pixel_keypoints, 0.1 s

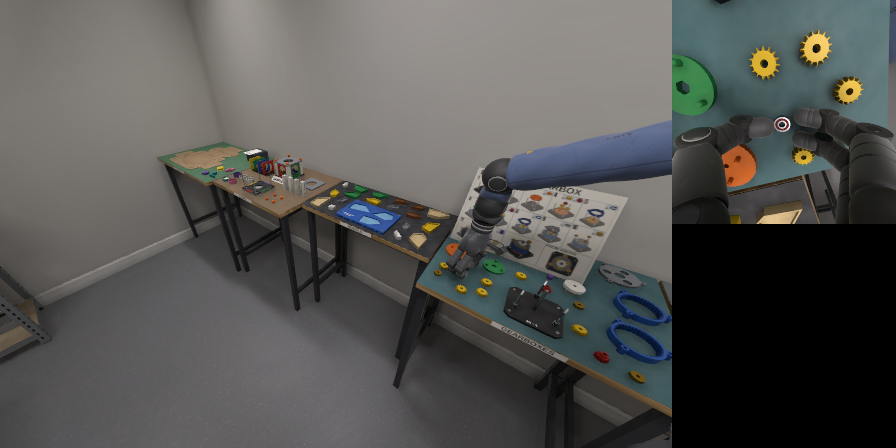R 443 162 830, 0 83 56, -86 28 -42, 22, tips 0 -23 158, 15 21 160, -15 21 160. Base. Camera 614, 0 -83 -56

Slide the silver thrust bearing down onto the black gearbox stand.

R637528505631564507621572502t500500500i500500500m500500500 B500500500
